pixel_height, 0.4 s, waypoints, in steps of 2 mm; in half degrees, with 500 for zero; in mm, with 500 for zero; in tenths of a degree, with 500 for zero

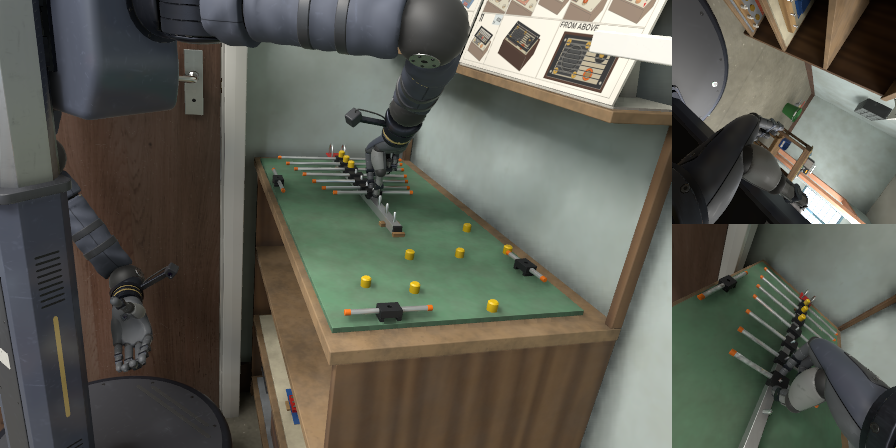R 114 369 1103, 1 100 -1, -24 1 97, 9, tips 15 29 124, 15 61 125, 7 45 63, -10 43 56, -22 42 51. L -333 596 841, 7 -48 -87, -47 -79 40, 96, tips 15 12 123, 21 -106 124, 4 -106 125, -13 -107 122, -28 -104 102. Base. Camera 1217, 3 38 92, 100 -9 0

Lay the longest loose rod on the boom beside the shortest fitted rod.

R373190421500500500491t500504499i501495499m500500501r500500500l500500500 L127330310 B500500500
